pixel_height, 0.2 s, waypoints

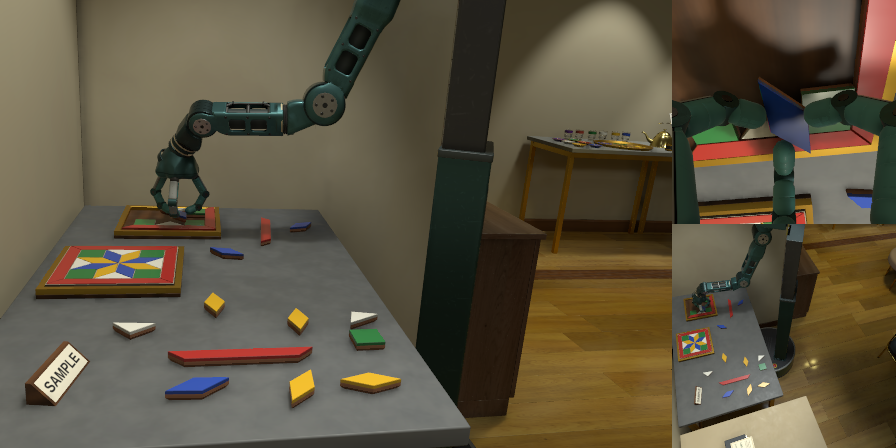R -342 382 1360, 0 100 0, 90 0 -43, 33, tips 0 -25 136, 23 13 136, -20 12 136. Base. Camera 419, 2 27 96, 100 -7 0

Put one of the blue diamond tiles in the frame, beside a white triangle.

R175214036500502500485t500503498i490494493m507497496 B501500500
